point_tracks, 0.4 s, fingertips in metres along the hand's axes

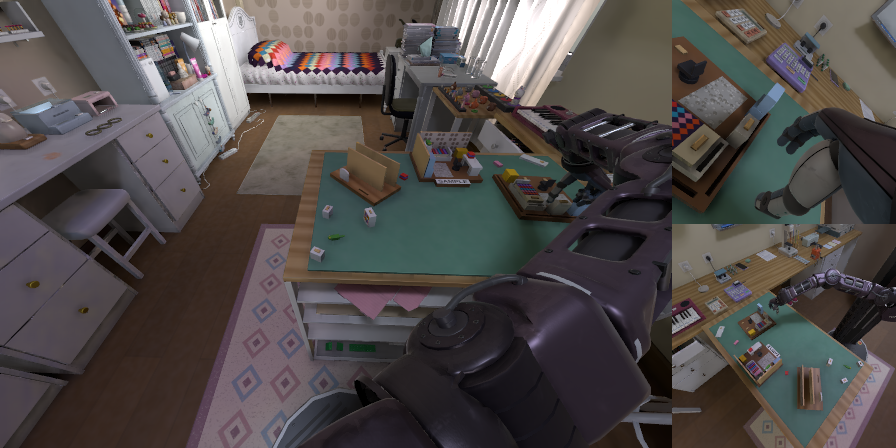R 578 -61 563, 0 69 72, 99 8 -8, 52, tips 13 7 104, 20 72 105, 6 71 105, -8 33 56, -18 33 50. Base. Head -38 46. Camera 471, 0 -69 -72
0: (606.3, 155.5, 0.477)
1: (549.6, 198.0, 0.566)
2: (580.4, 199.9, 0.560)
3 thumb: (0.013, 0.007, 0.104)
4 index: (0.020, 0.072, 0.105)
5 middle: (0.006, 0.071, 0.105)
6 ring: (-0.008, 0.033, 0.056)
7 little: (-0.018, 0.033, 0.050)
base: (0.000, 0.000, 0.000)
head: (-0.665, 0.804)

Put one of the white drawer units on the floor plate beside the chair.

0: (602.3, 155.7, 0.477)
1: (547.1, 198.6, 0.565)
2: (575.9, 199.7, 0.562)
3 thumb: (0.013, 0.010, 0.104)
4 index: (0.019, 0.071, 0.105)
7 little: (-0.017, 0.033, 0.050)
